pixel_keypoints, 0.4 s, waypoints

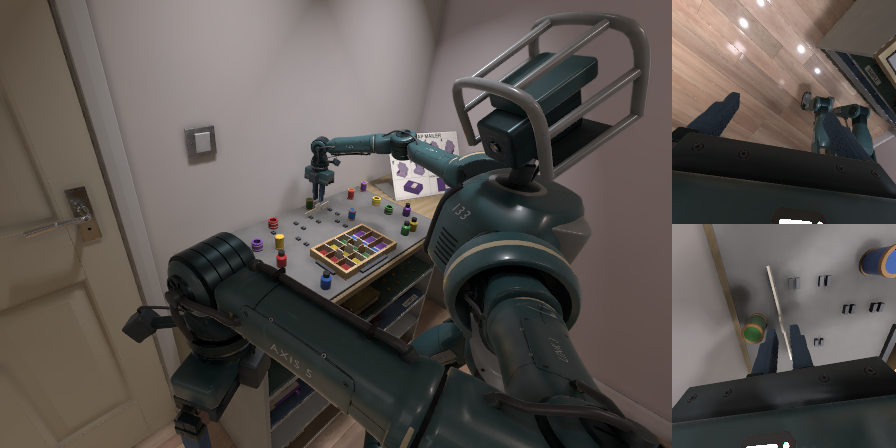R -70 -105 1284, -7 86 51, 81 34 -47, 17. L -126 223 398, -8 86 51, 28 -47 84, 110. Base. Camera 650, 8 -86 -51

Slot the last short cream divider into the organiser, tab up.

R482429516477468516484472516 L388670500 B500500500
